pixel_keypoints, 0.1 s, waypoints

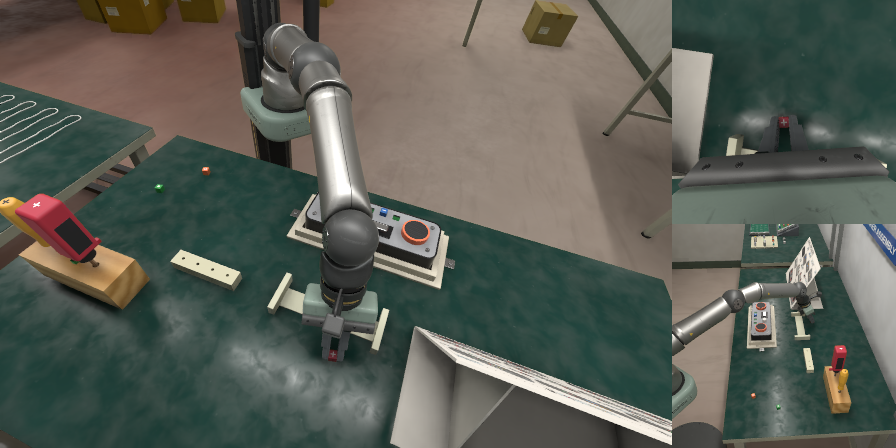R -4 216 524, -11 88 46, -99 -13 2, 14. Base. Camera 550, 6 -65 -76

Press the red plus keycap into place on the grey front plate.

R505603490502686492491684491 B500500501
